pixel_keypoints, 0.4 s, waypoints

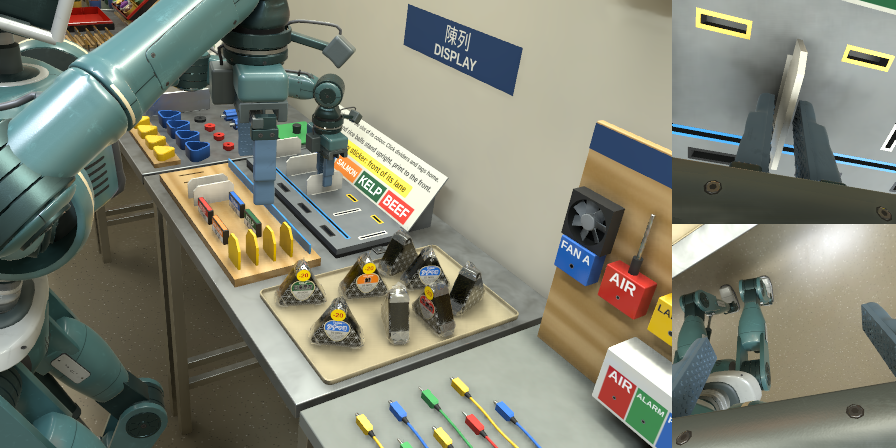R -88 -62 718, -7 86 50, 25 50 -83, 110. L -26 -103 1512, -6 86 50, 49 47 -74, 16. Base. Camera 725, 7 -86 -50

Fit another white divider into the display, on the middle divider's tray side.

R419251500 L486332484487412485480402485 B500500500
